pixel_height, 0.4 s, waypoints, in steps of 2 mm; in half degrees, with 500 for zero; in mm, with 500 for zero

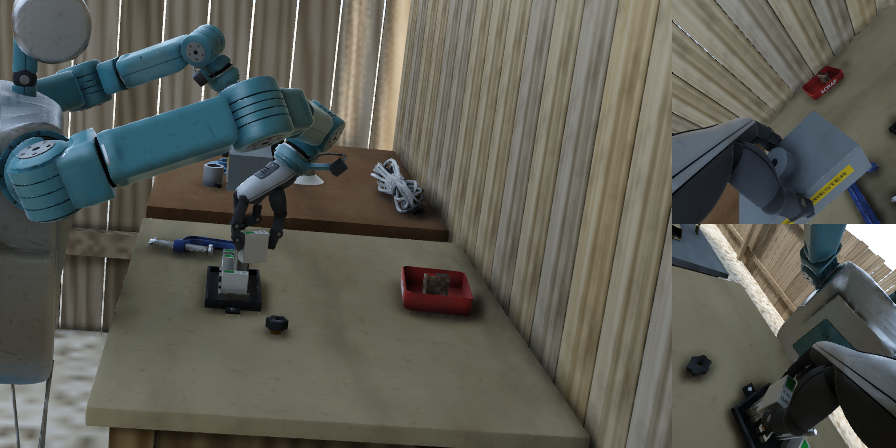R -81 517 1793, 0 100 0, -89 0 -46, 27, tips 15 16 124, 15 73 125, 6 44 63. L -122 438 2146, 0 100 0, -100 0 -9, 75, tips 16 -2 125, 21 -92 126, 4 -92 125. Camera 1511, 3 25 97, 99 -11 0

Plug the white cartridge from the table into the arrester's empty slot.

R236250482500545500485t501512498i501489498m500500500 L249151537500500500485t501465496i499522499m500513499
